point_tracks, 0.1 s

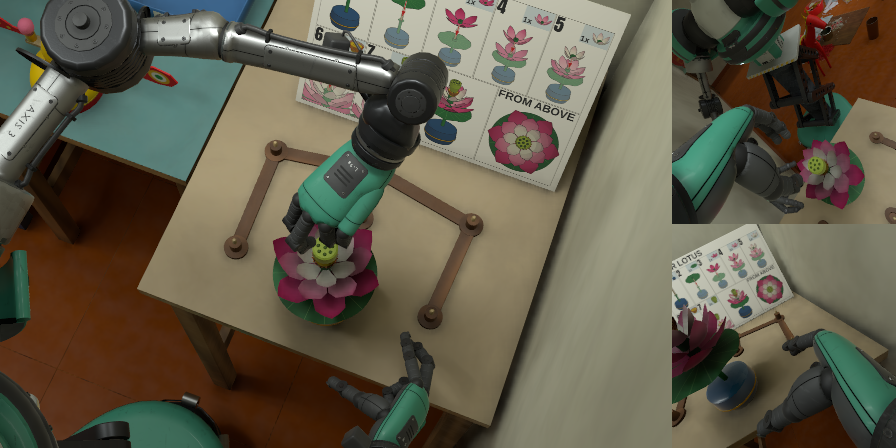R 49 187 1293, -42 -50 76, 87 -45 18, 96, tips 15 -11 123, 24 103 125, 7 104 126, -10 40 66, -22 39 59. L -10 -8 1102, -1 36 93, 75 -61 25, 50, tips 15 -14 124, 24 -79 126, 6 -80 126, -10 -40 66, -21 -39 60. Base. Camera 1343, 1 -36 -93
0: (414.7, 421.9, 1.202)
1: (333.8, 383.6, 1.283)
2: (409.1, 342.2, 1.303)
3: (0.015, -0.011, 0.123)
4: (0.024, 0.103, 0.125)
5: (0.007, 0.104, 0.126)
6: (-0.010, 0.040, 0.066)
7: (-0.022, 0.039, 0.059)
10: (326.2, 172.4, 0.990)
11: (348.9, 197.3, 1.111)
12: (302.3, 235.0, 1.093)
13: (0.015, -0.014, 0.124)
14: (0.024, -0.079, 0.126)
15: (0.006, -0.080, 0.126)
16: (-0.010, -0.040, 0.066)
17: (-0.021, -0.039, 0.060)
base: (0.000, 0.000, 0.000)

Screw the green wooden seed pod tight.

done
